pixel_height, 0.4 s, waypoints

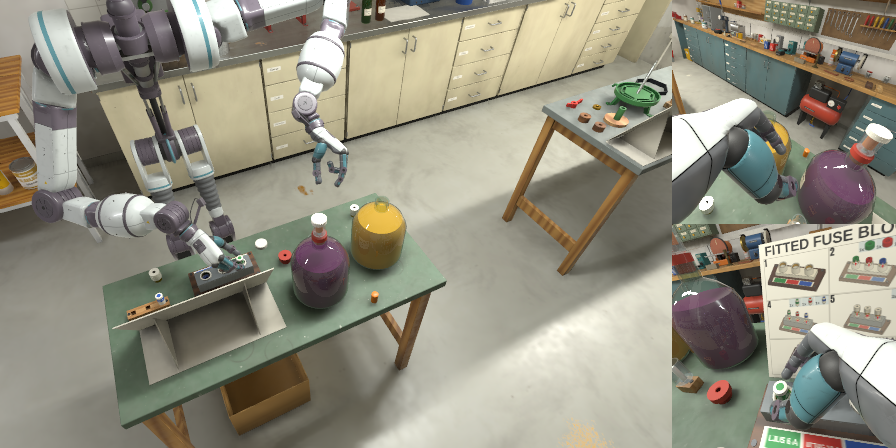R -318 1101 846, 59 76 26, 36 3 -93, 22, tips 22 28 153, 22 87 155, 9 53 89. L -14 880 1003, -13 74 -65, -98 1 20, 23, tips 21 -27 154, 22 -88 155, 8 -54 93. Base. Camera 1185, 1 74 68, 100 -1 0

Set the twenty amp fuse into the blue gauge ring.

R237259086500500500499t500502500i500501499m499501504 L328179305500500500501t500500500i500500500m500500500 B500500500
